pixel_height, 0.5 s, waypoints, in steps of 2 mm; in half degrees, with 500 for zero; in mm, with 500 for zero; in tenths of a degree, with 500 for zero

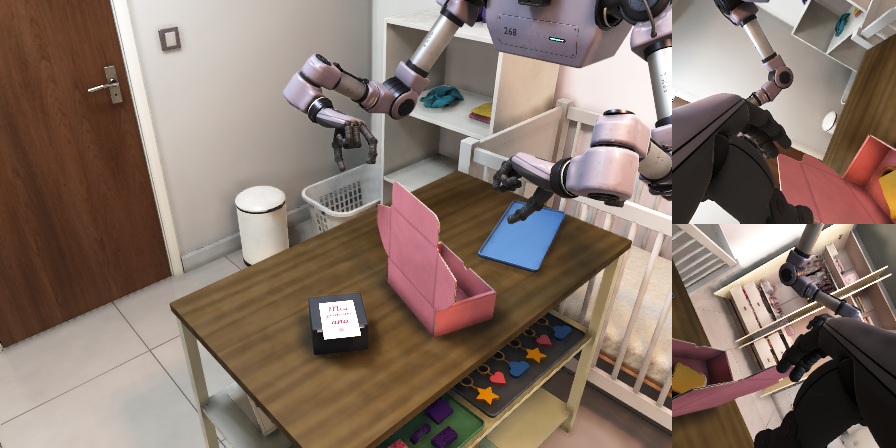R 33 542 1172, 15 82 -55, 86 -38 -33, 60, tips 15 9 125, 24 85 126, 5 84 125, -11 40 66, -27 38 60. L 307 503 897, -48 83 29, 9 38 -92, 60, tips 15 -9 124, 24 -85 125, 5 -85 125, -11 -40 66, -27 -38 59. Base. Camera 1656, -1 52 85, 100 3 0

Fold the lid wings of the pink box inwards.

R355161557500500500501t500500500i500500500m500500500r500500500l500500500 L507200577500500500499t500500500m500500500r500500500l500500500 B496606404
